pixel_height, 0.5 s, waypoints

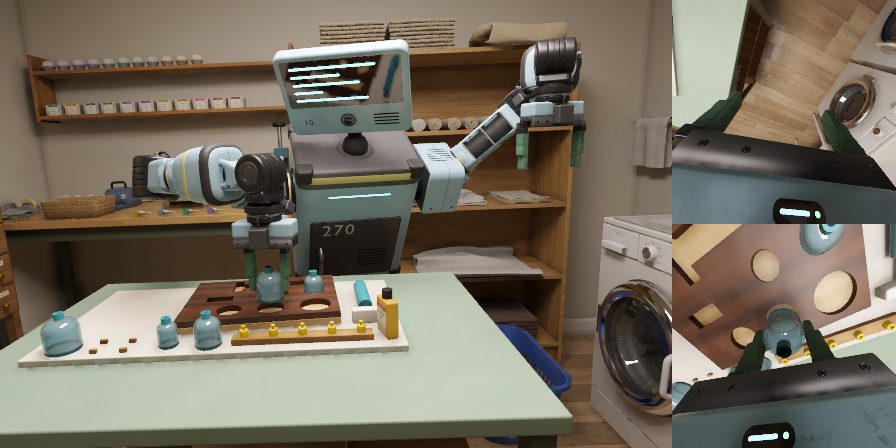R -135 258 778, 0 100 0, 98 0 -17, 51. L 440 63 908, 0 100 0, 98 0 17, 110. Base. Camera 344, -1 19 98, 100 4 0

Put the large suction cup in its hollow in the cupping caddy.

R268288076500500500494 L548162281 B500500500
